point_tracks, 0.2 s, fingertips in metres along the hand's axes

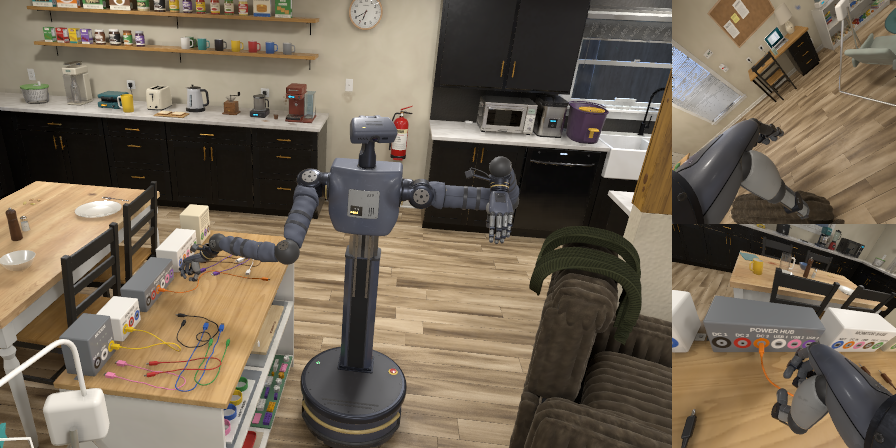R -609 233 2116, -24 96 12, -81 -27 51, 8, tips 18 31 106, 18 64 108, 6 44 74, -10 40 66, -21 39 60. L 520 26 1729, -4 91 42, 13 -41 90, 96, tips 15 12 123, 21 -106 124, 4 -106 125, -13 -107 122, -28 -104 102. Base. Camera 1198, 4 -91 -42
0: (192.7, 251.8, 2.102)
1: (189.0, 280.8, 2.109)
2: (184.5, 278.6, 2.124)
3 thumb: (0.018, 0.031, 0.106)
4 index: (0.018, 0.064, 0.108)
5 middle: (0.006, 0.044, 0.074)
6 ring: (-0.010, 0.040, 0.066)
7 little: (-0.021, 0.039, 0.060)
10: (495.9, 197.7, 1.679)
11: (487.7, 223.8, 1.781)
12: (492.4, 238.4, 1.676)
13 thumb: (0.015, 0.012, 0.123)
14 index: (0.021, -0.106, 0.124)
15 middle: (0.004, -0.106, 0.125)
16 ring: (-0.013, -0.107, 0.122)
17 little: (-0.028, -0.104, 0.102)
base: (0.000, 0.000, 0.000)

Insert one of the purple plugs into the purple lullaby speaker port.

0: (192.7, 251.8, 2.102)
1: (189.0, 280.9, 2.109)
2: (184.4, 278.7, 2.123)
3 thumb: (0.017, 0.031, 0.106)
7 little: (-0.021, 0.039, 0.059)
10: (496.0, 197.8, 1.678)
11: (487.7, 223.9, 1.781)
12: (492.4, 238.5, 1.676)
base: (-0.061, 0.000, 0.000)
